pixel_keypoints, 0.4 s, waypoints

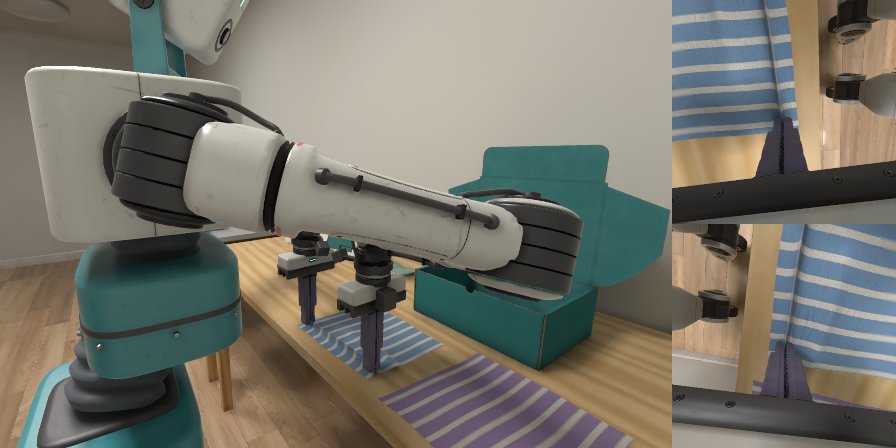R 67 263 649, 0 98 19, 80 -12 59, 2. L -67 226 824, 0 98 20, -79 12 -59, 2. Base. Camera 405, 0 -98 -20

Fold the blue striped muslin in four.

R543592506538682509544679503 L477545506473618503483613508 B500500500
